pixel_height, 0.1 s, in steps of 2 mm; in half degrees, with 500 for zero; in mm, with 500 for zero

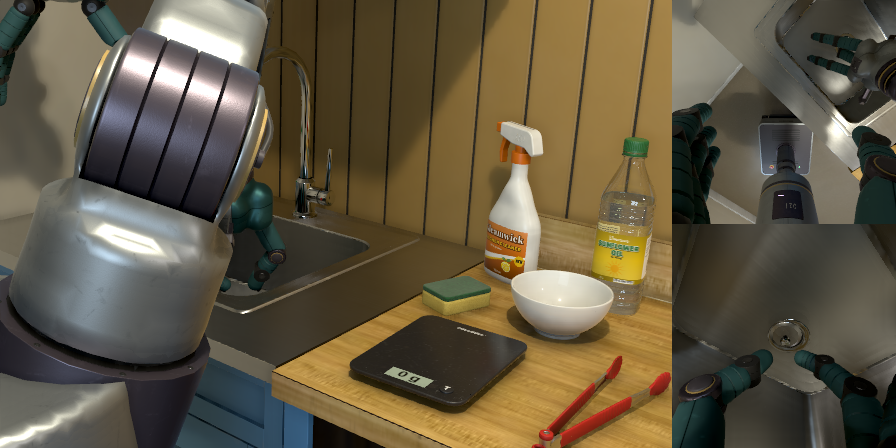R -170 600 1521, 2 95 30, -100 4 -4, 32, tips 0 -32 232, 37 164 206, 0 29 235, -37 165 206. L -422 221 1340, 0 100 0, 99 0 11, 202, tips 0 120 232, 37 -117 234, 0 -117 234, -37 -117 234. Camera 1437, 1 30 95, 100 -3 0

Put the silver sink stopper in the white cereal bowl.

R238278418500500500501t500500500i500500500m500500500r500500500 L066093608
